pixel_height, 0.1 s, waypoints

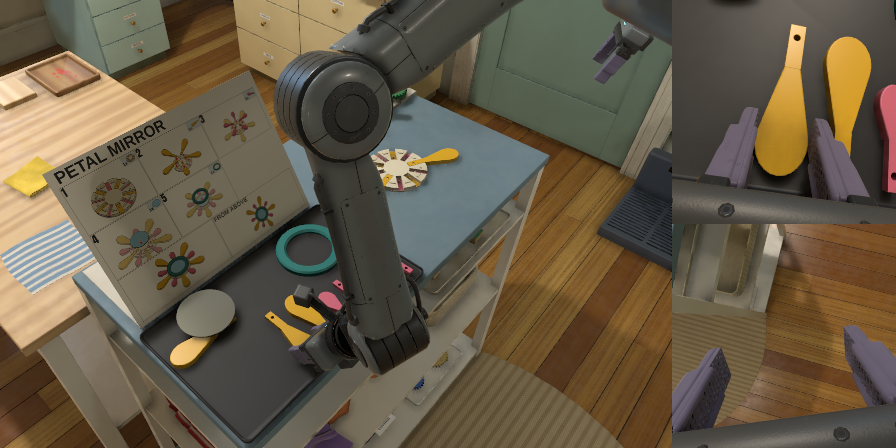R 641 677 1213, -36 93 8, 30 3 95, 94. L -41 790 508, -45 80 41, 67 0 74, 41. Base. Camera 813, 0 71 71, 100 0 0

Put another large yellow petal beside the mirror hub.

R600066136 L308339034500500500492 B500500500
